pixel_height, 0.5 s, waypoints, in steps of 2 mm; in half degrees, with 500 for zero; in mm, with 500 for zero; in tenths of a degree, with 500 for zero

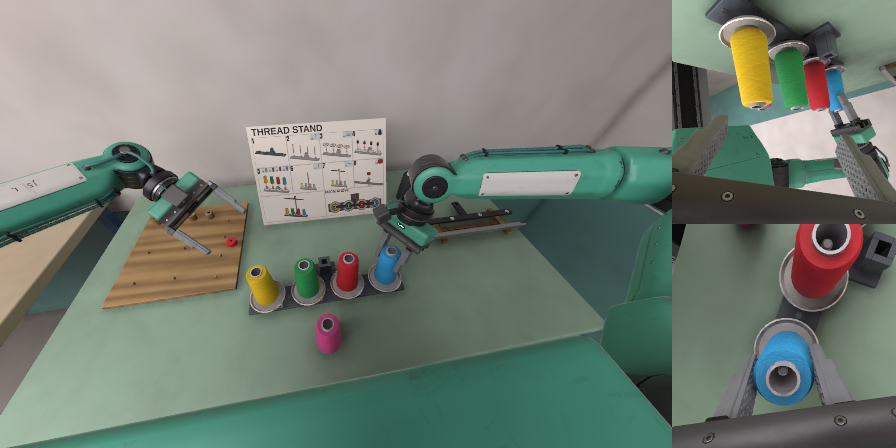R 124 443 291, -23 95 -20, -64 1 77, 46. L -241 360 314, 79 51 -34, 54 -31 78, 100. Base. Camera 1318, 0 74 67, 100 0 0

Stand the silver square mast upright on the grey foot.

R389256441500500500520 L222227479
